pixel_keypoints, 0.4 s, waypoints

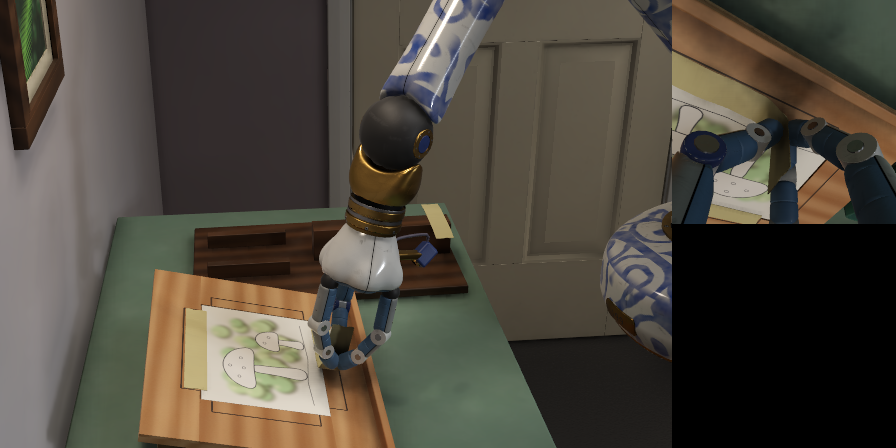R 2 141 1115, -23 93 30, 14 34 -93, 0, tips 0 -9 147, 7 4 146, -5 3 147. Camera 1472, -1 -90 -43

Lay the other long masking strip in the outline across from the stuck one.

R526567507497714501499726501t500506497i494497496m509495495
